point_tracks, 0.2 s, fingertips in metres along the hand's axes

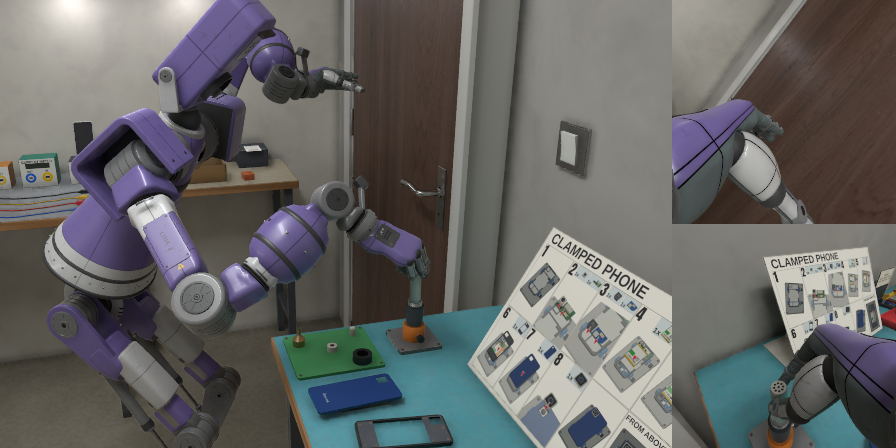R 153 91 1216, 36 64 68, 79 17 -59, 9, tips 15 29 125, 15 62 126, 7 44 68, -10 41 60. L 52 -352 1577, 97 15 20, 12 44 -89, 96, tips 15 12 123, 21 -106 124, 4 -106 125, -13 -107 122. Base. Camera 664, 0 -94 -35
0: (395.8, 230.6, 1.135)
1: (407.9, 268.4, 1.225)
2: (420.8, 271.6, 1.208)
3 thumb: (0.015, 0.029, 0.125)
4 index: (0.015, 0.062, 0.126)
5 middle: (0.007, 0.044, 0.068)
6 ring: (-0.010, 0.041, 0.060)
10: (308.9, 72.9, 1.553)
11: (359.1, 88.4, 1.525)
12: (352.3, 77.3, 1.628)
13 thumb: (0.015, 0.012, 0.123)
14 index: (0.021, -0.106, 0.124)
15 middle: (0.004, -0.106, 0.125)
16 ring: (-0.013, -0.107, 0.122)
base: (0.000, 0.000, 0.000)

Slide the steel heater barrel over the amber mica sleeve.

0: (395.8, 230.6, 1.136)
1: (407.6, 268.2, 1.226)
2: (421.1, 271.6, 1.208)
3 thumb: (0.015, 0.028, 0.125)
4 index: (0.015, 0.064, 0.126)
5 middle: (0.006, 0.044, 0.067)
10: (308.8, 72.9, 1.553)
11: (359.0, 88.4, 1.525)
12: (352.3, 77.3, 1.628)
